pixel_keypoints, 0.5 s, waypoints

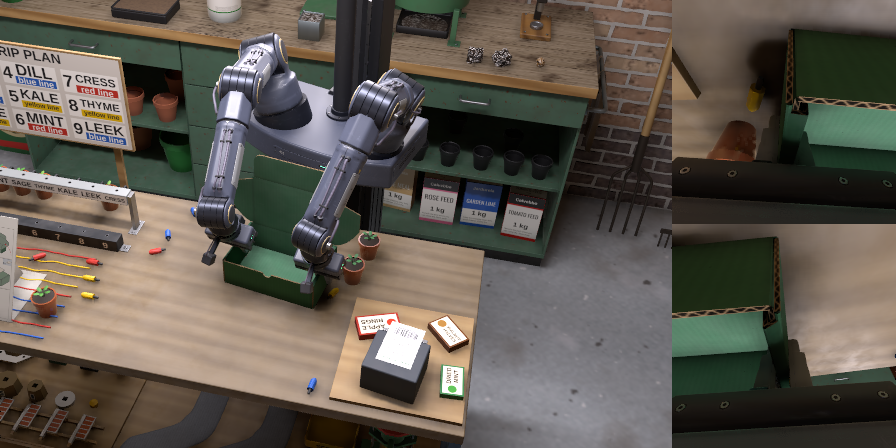R -233 56 1922, 15 36 92, -93 -26 25, 9. L -26 130 1875, 12 45 88, -93 -25 26, 9. Base. Camera 2160, 4 -76 -65

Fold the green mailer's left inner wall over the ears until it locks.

R391508502409534502401531501 L481550501484577501492580502 B500500500
